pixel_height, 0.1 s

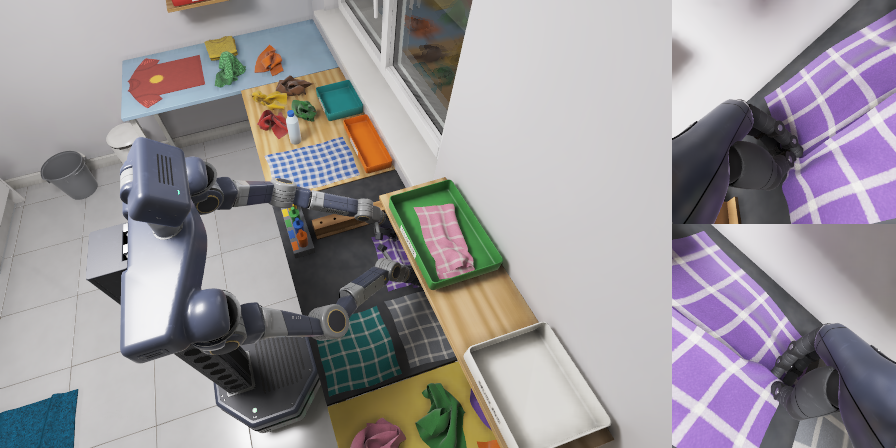R 208 1324 641, 2 100 1, 93 -2 37, 0, tips 16 42 122, 24 57 125, 5 57 124, -10 43 56, -22 42 51. L 154 1322 838, 1 100 0, -97 1 -23, 0, tips 20 -50 120, 29 -52 125, 7 -49 122, -10 -43 56, -22 -42 51. Base. Camera 1338, -5 82 57, 100 6 0

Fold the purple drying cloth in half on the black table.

R410280012500500500500t503527487i497486494m500487494r500500500l501499501 L393236017500501501500t496505500i494500498m499496500r500501504l501502505 B500500500
